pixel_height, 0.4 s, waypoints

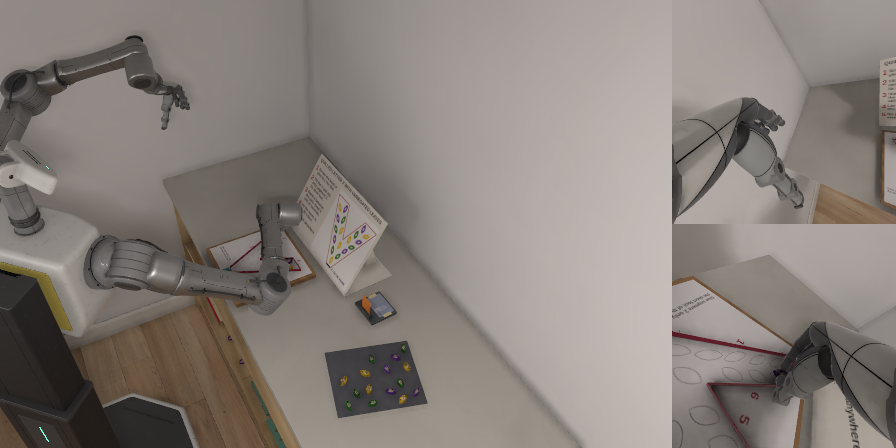R -196 1509 1543, 0 100 0, -45 0 89, 2, tips 17 37 122, 19 63 124, 7 47 74, -11 44 66. L -490 1054 1631, 0 100 0, -29 0 -96, 104, tips 9 10 133, 25 -112 135, 6 -113 135, -11 -113 131. Base. Camera 1547, 1 68 73, 100 -1 0

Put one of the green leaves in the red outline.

R276237057499503500507t499494500i499507500m500500502r500499503 L175115492500500500500 B500500500
